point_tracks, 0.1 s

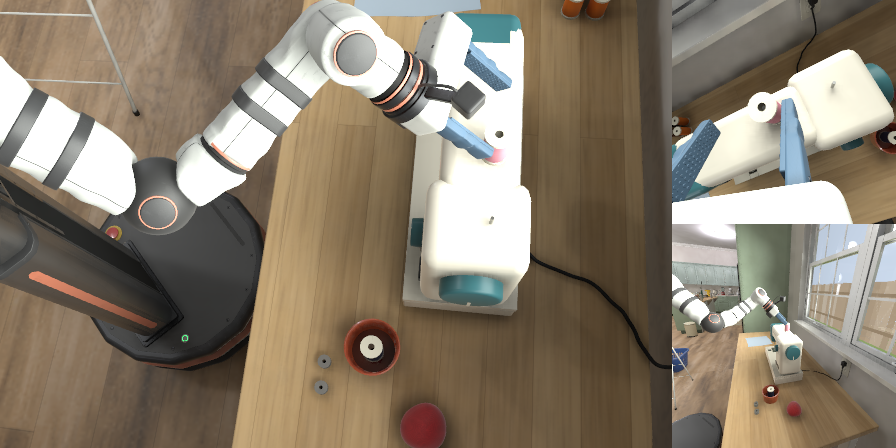R 166 -91 715, 75 40 52, -30 91 -27, 80. Camera 1000, -12 -32 -94
0: (407.6, 90.3, 0.652)
1: (490.2, 106.3, 0.728)
2: (469.2, 183.3, 0.701)

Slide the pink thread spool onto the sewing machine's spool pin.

0: (384.1, 72.9, 0.626)
1: (473.8, 85.9, 0.704)
2: (447.6, 177.5, 0.673)
